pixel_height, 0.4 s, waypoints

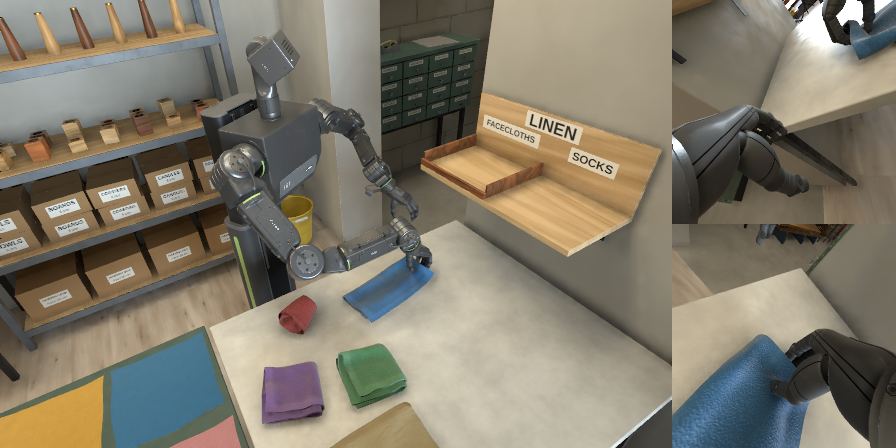R 183 886 967, -11 99 -8, 78 14 61, 11, tips 13 29 104, 18 52 105, 3 52 105, -11 50 102, -23 52 92. L 184 865 1220, 12 99 -6, -85 13 51, 60, tips 13 -3 105, 18 -76 106, 3 -75 105, -11 -76 102, -23 -77 91. Base. Camera 907, -4 58 81, 100 8 0

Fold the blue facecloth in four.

R417262028501501499520t500489501i500508500m500509500r500511500l500511500 L403216042t500500500i500500500m500499500r500500500l500500500
